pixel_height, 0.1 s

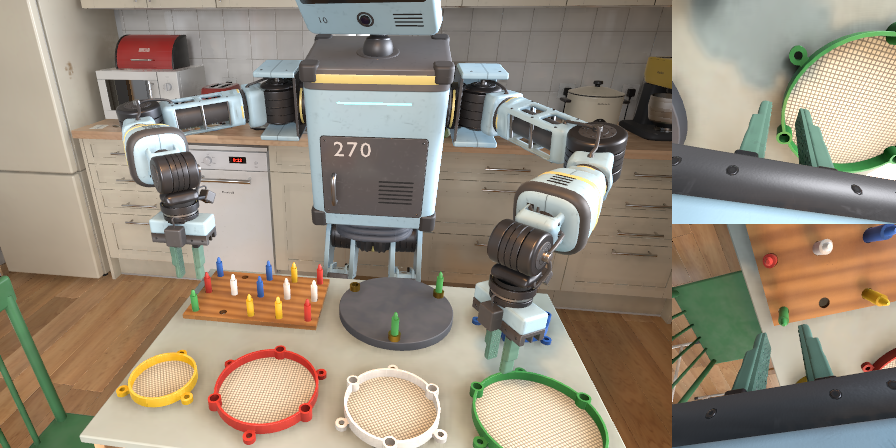R -294 461 783, 0 100 0, 99 0 -13, 30. L 270 512 585, 0 100 0, 37 0 -93, 26. Base. Camera 673, 0 41 91, 100 0 0

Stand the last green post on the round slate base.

R190279191500500500500 L498357161 B500500500
